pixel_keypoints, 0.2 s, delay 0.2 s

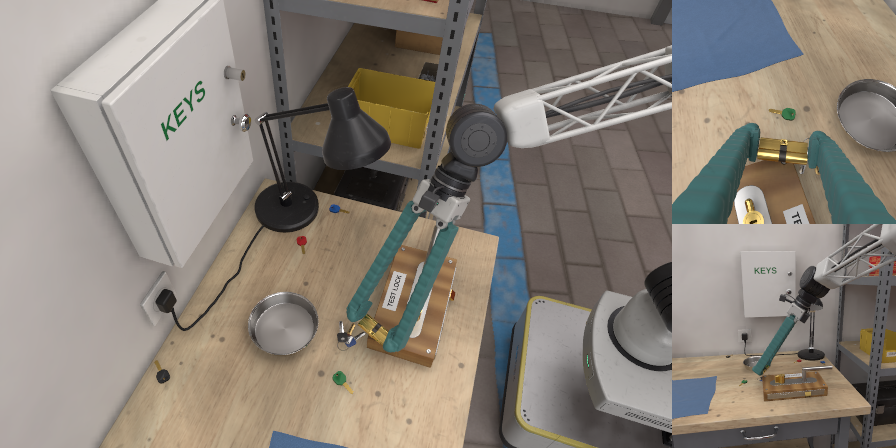R 81 198 971, -36 84 40, -72 -53 46, 69. Camera 979, -1 -64 -77

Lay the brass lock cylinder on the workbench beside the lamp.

R570526545550609554531567555
